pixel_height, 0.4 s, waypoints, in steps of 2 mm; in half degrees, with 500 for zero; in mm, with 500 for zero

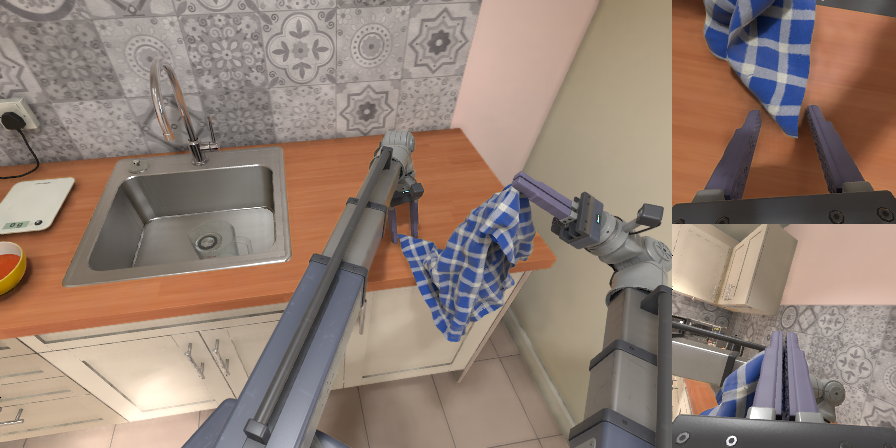R 298 366 451, -85 -41 33, 44 -19 88, 2. L 177 686 630, 14 93 -32, -92 0 -40, 48. Camera 1610, 0 72 70, 100 0 0

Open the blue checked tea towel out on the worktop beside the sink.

R521181622500500500498 L403234462500500500461
